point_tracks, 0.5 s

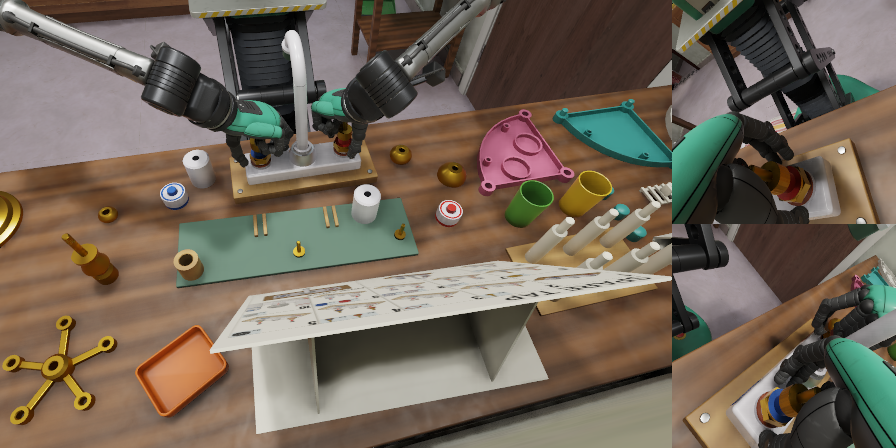R -134 -124 669, -6 54 84, 83 -44 34, 46, tips 15 16 124, 24 77 125, 6 77 125, -10 40 66, -21 39 59. L 13 -152 692, -6 55 84, 50 74 -45, 46, tips 15 -16 124, 24 -77 126, 7 -77 125, -9 -40 65, -21 -38 59. Base. Camera 1335, 5 -54 -84
0: (250.3, 96.7, 0.568)
1: (241.7, 159.5, 0.657)
2: (275.2, 145.5, 0.680)
3: (0.015, 0.016, 0.124)
4: (0.024, 0.077, 0.125)
5: (0.006, 0.077, 0.125)
6: (-0.010, 0.040, 0.066)
7: (-0.021, 0.039, 0.059)
10: (348.0, 83.6, 0.592)
11: (351.4, 151.6, 0.677)
12: (333.2, 128.3, 0.707)
13: (0.015, -0.016, 0.124)
14: (0.024, -0.077, 0.126)
15: (0.007, -0.077, 0.125)
16: (-0.009, -0.040, 0.065)
17: (-0.021, -0.038, 0.059)
base: (0.000, 0.000, 0.000)

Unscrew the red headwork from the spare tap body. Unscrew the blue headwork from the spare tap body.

0: (249.8, 95.7, 0.567)
1: (244.0, 151.1, 0.667)
2: (274.5, 152.1, 0.669)
3: (0.015, 0.022, 0.124)
4: (0.024, 0.068, 0.125)
5: (0.006, 0.068, 0.125)
6: (-0.010, 0.041, 0.066)
7: (-0.021, 0.039, 0.060)
10: (348.6, 84.5, 0.593)
11: (341.6, 148.4, 0.682)
12: (344.7, 132.3, 0.705)
13: (0.016, -0.033, 0.122)
14: (0.023, -0.065, 0.124)
15: (0.006, -0.066, 0.123)
16: (-0.010, -0.040, 0.064)
17: (-0.021, -0.039, 0.057)
